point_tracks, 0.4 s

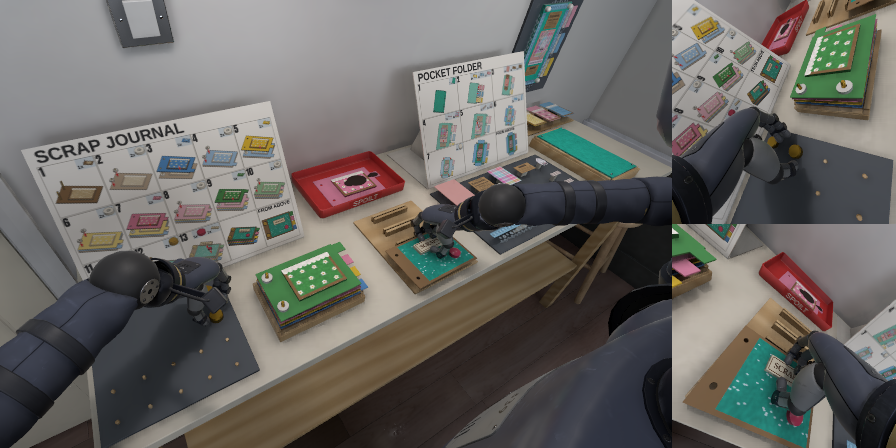R 202 51 798, -5 72 69, -53 -61 60, 11, tips 17 28 107, 18 64 108, 7 44 67, -9 40 58, -21 40 53. L -219 145 635, -4 73 68, -24 65 -72, 38, tips 15 -20 125, 24 -73 125, 6 -73 125, -9 -40 66, -21 -39 60. Base. Camera 598, 6 -72 -69
0: (439.7, 205.0, 0.715)
1: (430.8, 250.6, 0.788)
2: (421.2, 241.5, 0.807)
3: (0.017, 0.028, 0.107)
4: (0.018, 0.064, 0.108)
5: (0.007, 0.044, 0.067)
6: (-0.009, 0.040, 0.058)
7: (-0.021, 0.040, 0.053)
10: (195.8, 260.3, 0.553)
11: (202.6, 319.0, 0.614)
12: (218.8, 292.0, 0.656)
13: (0.015, -0.020, 0.125)
14: (0.024, -0.073, 0.125)
15: (0.006, -0.073, 0.125)
16: (-0.009, -0.040, 0.066)
17: (-0.021, -0.039, 0.060)
base: (0.000, 0.000, 0.000)

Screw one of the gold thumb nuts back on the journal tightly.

0: (440.3, 203.4, 0.712)
1: (429.5, 247.6, 0.789)
2: (423.3, 241.8, 0.801)
3: (0.018, 0.034, 0.104)
4: (0.020, 0.055, 0.104)
5: (0.007, 0.044, 0.063)
6: (-0.010, 0.042, 0.056)
7: (-0.021, 0.041, 0.052)
10: (198.5, 267.3, 0.567)
11: (204.9, 324.0, 0.628)
12: (220.6, 297.3, 0.670)
14: (0.024, -0.073, 0.126)
15: (0.006, -0.074, 0.125)
16: (-0.010, -0.040, 0.066)
